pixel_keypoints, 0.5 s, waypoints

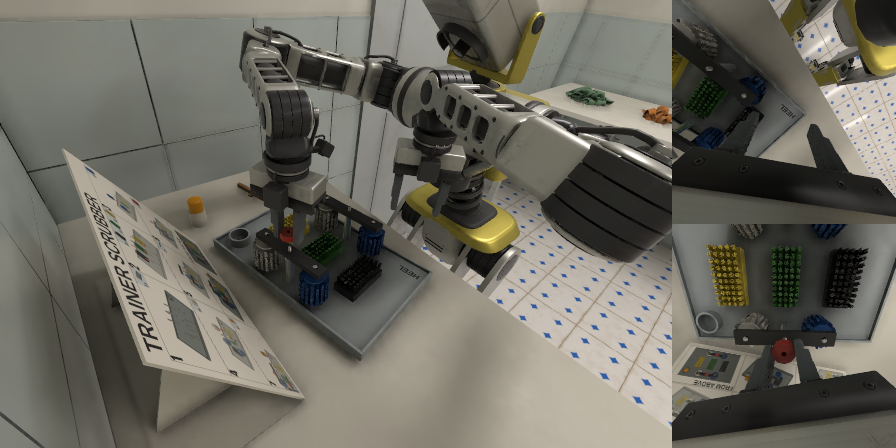R -82 16 577, -8 78 62, 90 32 -29, 28. L 150 -35 631, -7 78 62, 98 16 -9, 68. Base. Camera 511, 7 -79 -61

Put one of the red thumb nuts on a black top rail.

R451429511448515502458521516 L594384500 B500500500
